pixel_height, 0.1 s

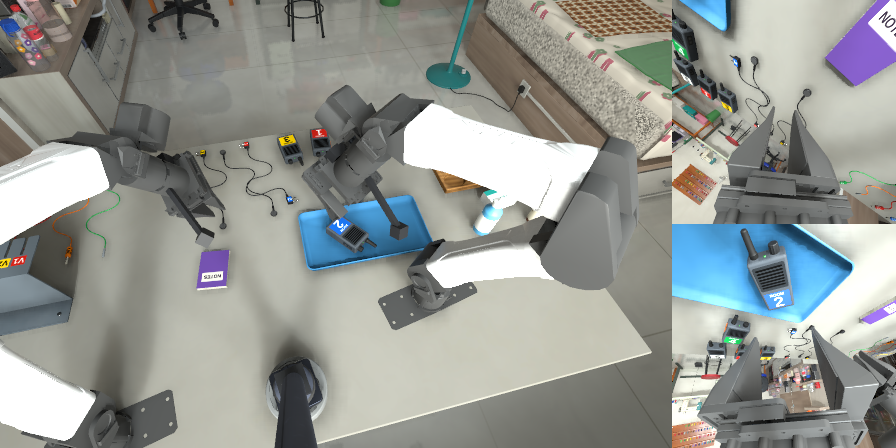R 19 520 392, -36 89 29, -66 -2 -76, 68. L -243 534 393, 23 86 45, -84 41 -36, 24. Camera 633, 0 83 56, 100 0 0

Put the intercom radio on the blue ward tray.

R347201134500500500500 L215209100
